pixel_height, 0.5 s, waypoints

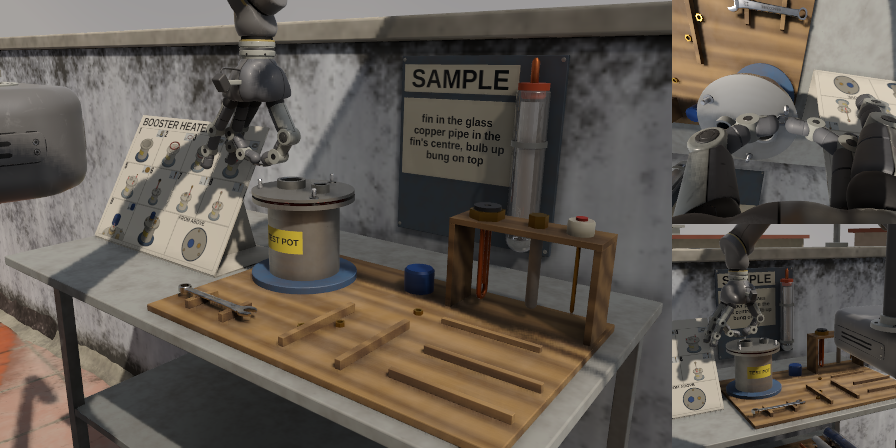R -131 168 1039, 0 100 -1, -82 0 57, 7, tips 0 -19 158, 30 101 174, 0 12 160, -30 100 173. Base. Camera 385, 0 26 97, 100 0 0

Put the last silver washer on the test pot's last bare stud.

R256173197501500500493t500504498i500500500m500496498r500500500 B500500500
